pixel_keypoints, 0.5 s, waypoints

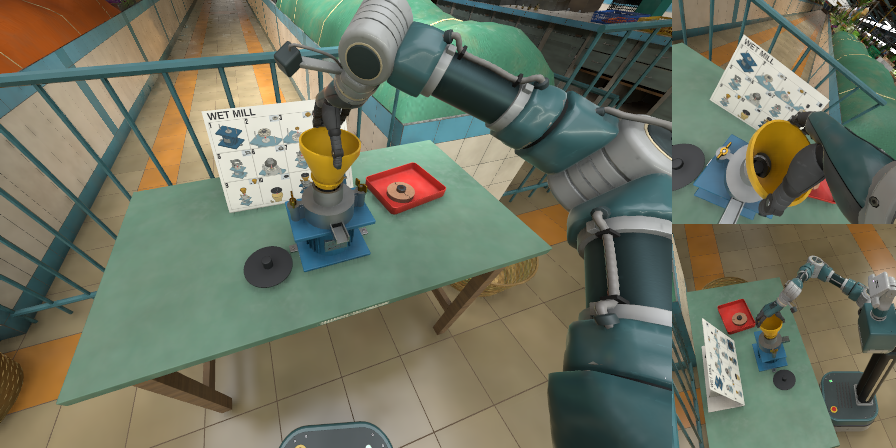R -18 -159 494, -10 67 73, -30 -72 62, 96, tips 15 -21 119, 21 114 120, 4 114 121, -13 110 121, -28 104 102. Base. Head -3 47. Camera 565, 0 -67 -74

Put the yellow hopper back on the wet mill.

R499286510501407507485362506t497511503i499490504m501493501r501491502l500501500 B500500500 E500500
